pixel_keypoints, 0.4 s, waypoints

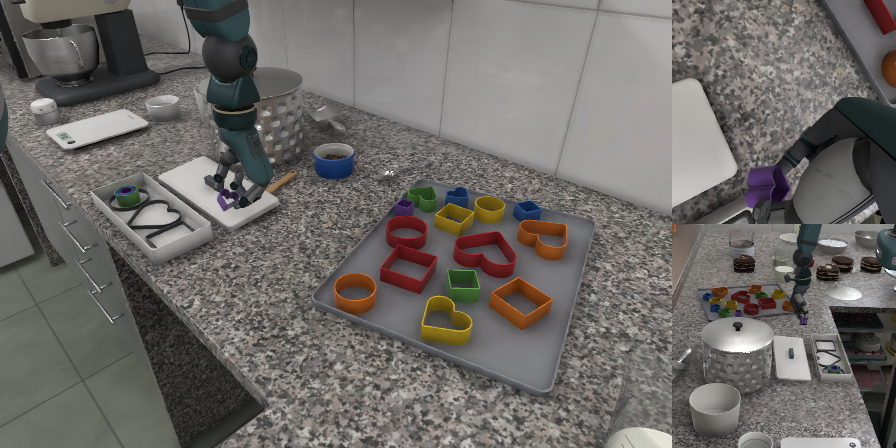R -179 -50 814, -57 57 59, 73 68 5, 15, tips 15 25 124, 15 66 125, 6 44 69. Base. Camera 498, -3 -83 -56

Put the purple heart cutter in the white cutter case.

R366369540344439544347452531t500504499i500496499m500500500
